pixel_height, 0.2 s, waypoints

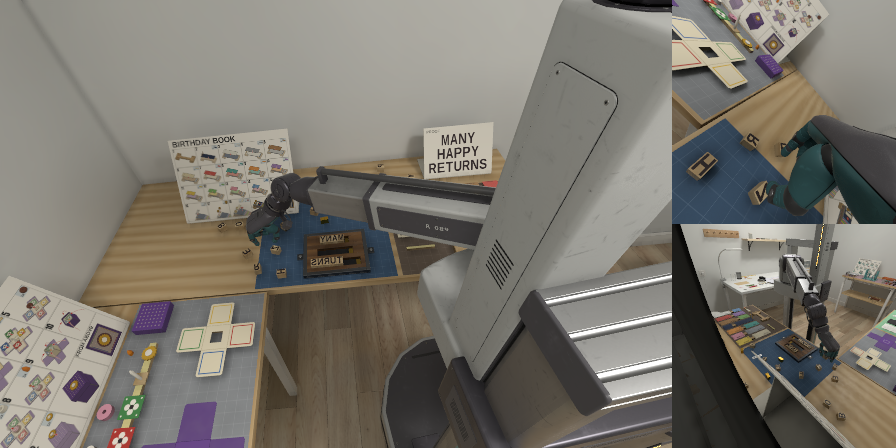R -283 763 671, 1 99 10, -99 2 -13, 20, tips 15 21 122, 15 75 123, 6 36 87, -8 31 79, -18 32 70. Base. Camera 848, -6 72 69, 100 8 0

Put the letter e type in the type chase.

R252241075493464500500t500500500i500500500m500500499r500499499l500500501 B500500500
